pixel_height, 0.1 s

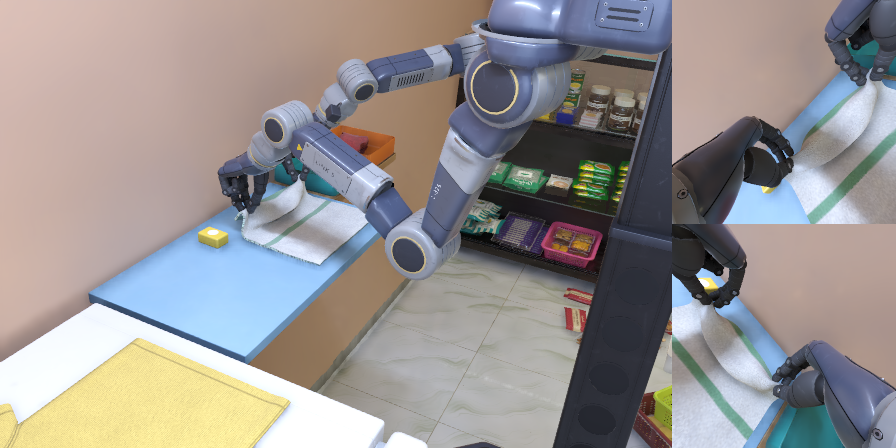R -54 553 1299, 1 100 0, -98 1 18, 1, tips 15 38 126, 25 53 126, 6 55 127, -10 43 56, -22 42 51. L -144 557 1138, -3 100 3, 73 4 -68, 0, tips 17 -42 122, 24 -57 125, 6 -56 125, -10 -43 56, -22 -42 50. Base. Camera 615, 2 46 89, 100 -5 0

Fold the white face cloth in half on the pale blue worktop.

R298173062500500500499t501520493i497490496m499490495r500500500l501500500 L249204064501497501501t500492497i499506498m499506497r500500500l500500500 B500500500
